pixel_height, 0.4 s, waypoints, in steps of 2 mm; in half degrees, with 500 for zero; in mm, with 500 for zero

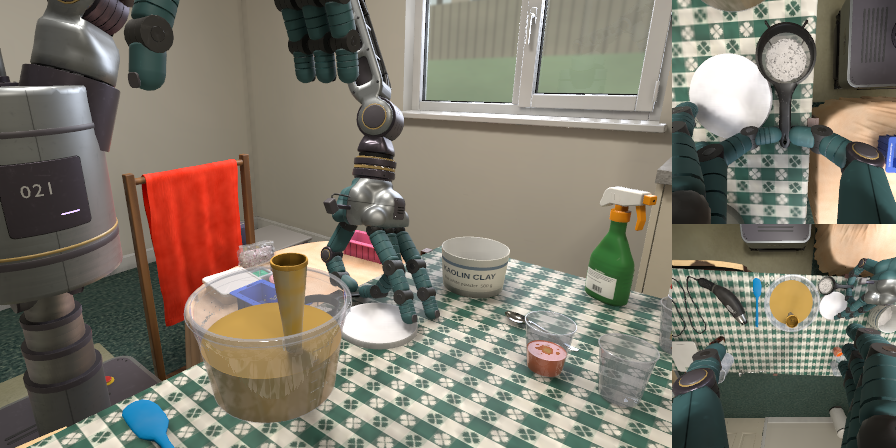R -91 -13 528, 0 100 0, 67 0 75, 202, tips 0 -119 232, 37 116 235, 0 116 235, -37 116 235. L 37 424 831, -14 96 -25, -72 7 69, 10, tips 0 22 207, 37 -147 220, 0 -16 210, -37 -147 220. Camera 1195, -1 31 95, 100 2 0

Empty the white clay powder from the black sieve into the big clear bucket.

R251060604500500500500 L357277404500498500490t500497499i500502501m500503499r500501501
